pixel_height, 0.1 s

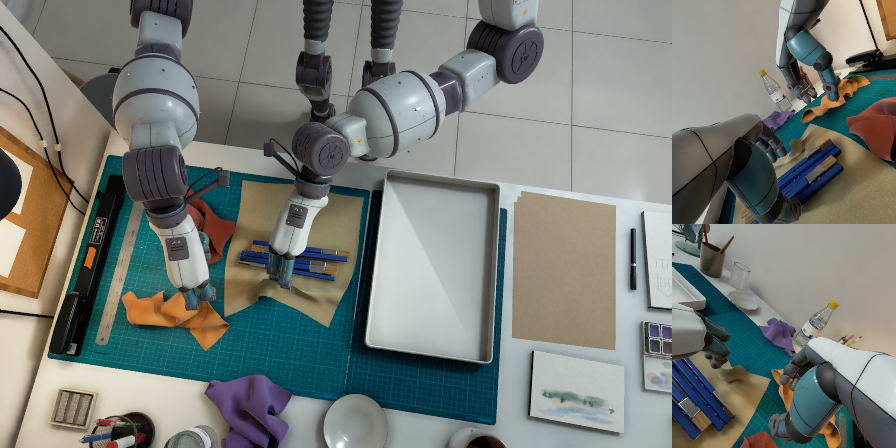R -244 946 188, -1 100 -1, 10 0 -99, 50, tips 21 23 153, 30 93 155, 6 93 154. L -89 997 230, -7 96 -26, 27 27 92, 70, tips 21 -12 153, 30 -103 155, 6 -103 154. Base. Camera 1038, 1 96 29, 100 -1 0

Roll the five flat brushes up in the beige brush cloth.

R204272092t500500500i500500500m500500500 L288258041500500500499t500500500i500500500m500501500 B500500500
